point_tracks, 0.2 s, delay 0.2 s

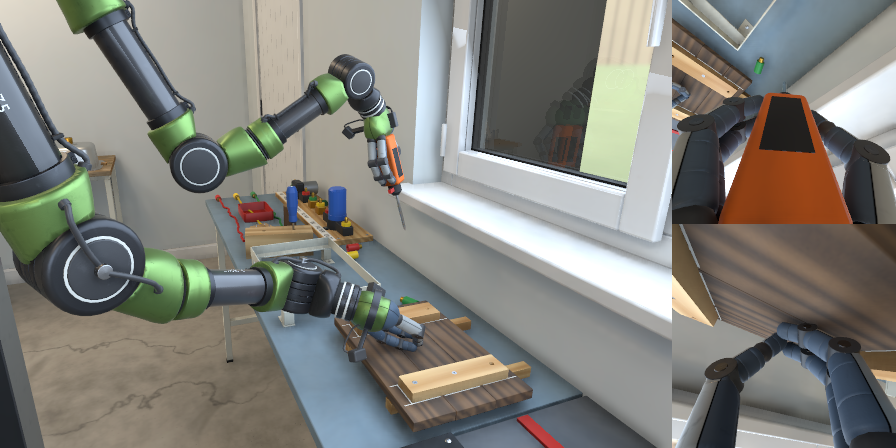R 135 203 838, 68 52 52, -67 17 72, 0, tips 0 -6 144, 12 2 144, -12 5 146. L 123 -108 1061, 27 93 24, 46 -34 82, 35, tips 0 27 144, 12 -26 146, -12 -26 146. Base. Camera 511, 0 -95 -31
0: (368.1, 309.9, 0.775)
1: (416.8, 339.1, 0.830)
2: (407.8, 339.0, 0.845)
3: (0.000, -0.006, 0.144)
4: (0.012, 0.002, 0.144)
5: (-0.012, 0.005, 0.146)
10: (377.0, 121.0, 1.033)
11: (394.7, 171.1, 1.084)
12: (385.6, 177.4, 1.039)
13: (0.000, 0.027, 0.144)
14: (0.012, -0.026, 0.146)
15: (-0.012, -0.026, 0.146)
base: (0.000, 0.000, 0.000)

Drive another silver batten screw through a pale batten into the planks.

0: (367.9, 311.2, 0.776)
1: (416.5, 340.3, 0.831)
2: (407.5, 340.2, 0.845)
3: (0.000, -0.006, 0.143)
4: (0.012, 0.007, 0.146)
5: (-0.012, 0.004, 0.146)
10: (353.5, 118.0, 1.149)
11: (362.4, 165.1, 1.202)
12: (358.4, 168.6, 1.166)
13: (0.000, -0.008, 0.128)
14: (0.012, 0.003, 0.136)
15: (-0.012, 0.002, 0.136)
